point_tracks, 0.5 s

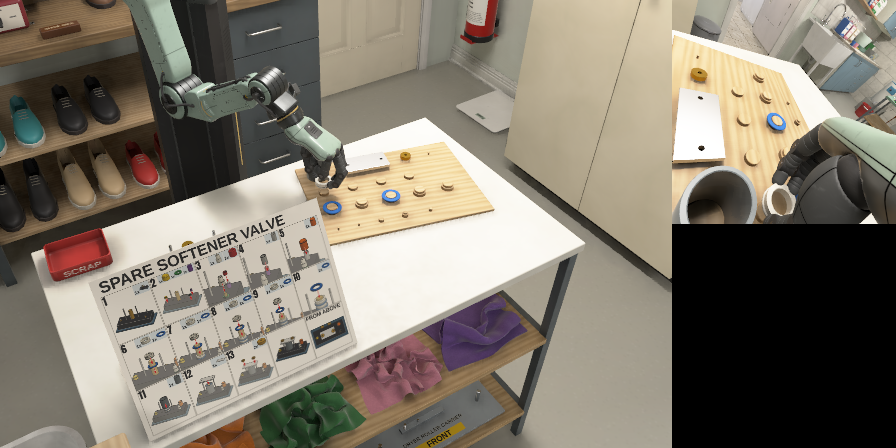R -31 -114 1619, 1 75 66, 90 28 -33, 31, tips 19 31 148, 30 80 149, 8 82 149, -14 52 67. Base. Camera 1042, -1 -75 -66
0: (321.2, 134.5, 1.540)
1: (313.0, 173.4, 1.628)
2: (331.8, 178.8, 1.611)
3: (0.019, 0.031, 0.148)
4: (0.030, 0.080, 0.149)
5: (0.008, 0.082, 0.149)
6: (-0.014, 0.052, 0.067)
base: (0.000, 0.000, 0.000)

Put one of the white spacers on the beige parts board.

0: (321.3, 141.0, 1.553)
1: (316.0, 179.9, 1.638)
2: (329.2, 183.7, 1.626)
3: (0.021, 0.046, 0.145)
4: (0.029, 0.074, 0.148)
5: (0.008, 0.074, 0.147)
6: (-0.014, 0.051, 0.068)
